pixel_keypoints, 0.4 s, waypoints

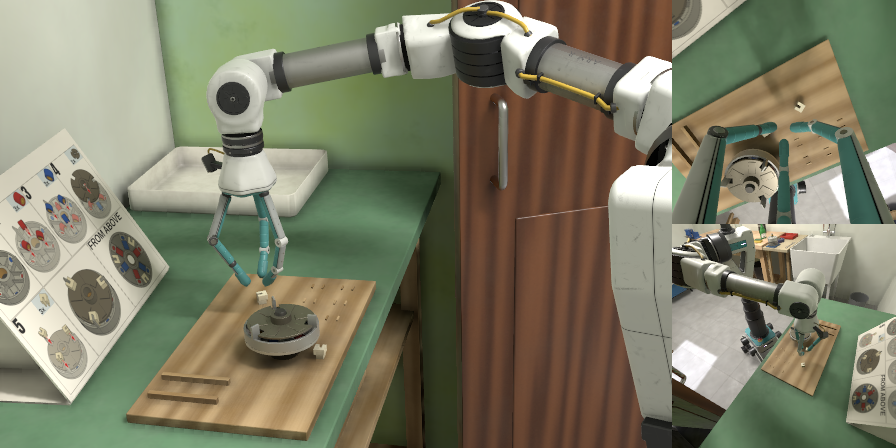R -118 80 1444, 7 92 39, 94 -19 27, 22, tips 0 -19 199, 15 9 199, -14 8 199. Base. Camera 722, -6 -92 -40

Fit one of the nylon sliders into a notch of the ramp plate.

R410478533403587532431578533t500500501i502501501m497501501 B500500500
